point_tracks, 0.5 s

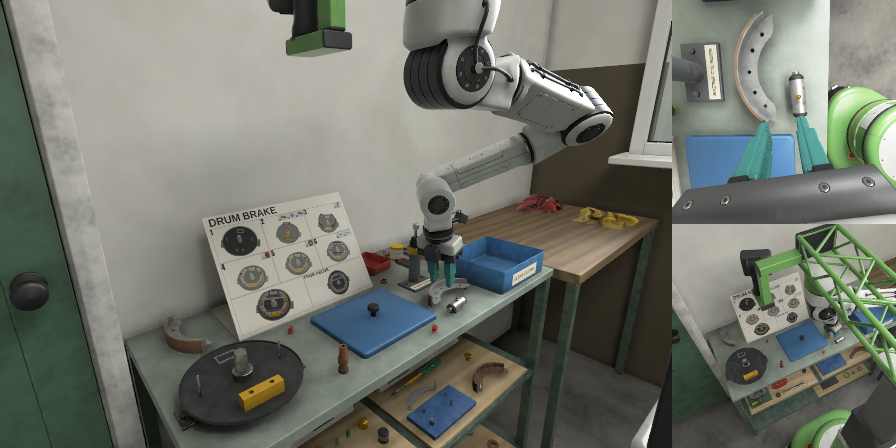R 265 135 960, 20 86 47, 74 18 -65, 32. Base. Camera 1313, -3 -96 -29
0: (437.8, 236.6, 0.904)
1: (432.0, 274.6, 0.976)
2: (451.0, 280.2, 0.943)
base: (0.000, 0.000, 0.000)

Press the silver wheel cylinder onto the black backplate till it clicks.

0: (451.4, 243.8, 0.911)
1: (445.6, 280.9, 0.984)
2: (464.4, 287.1, 0.949)
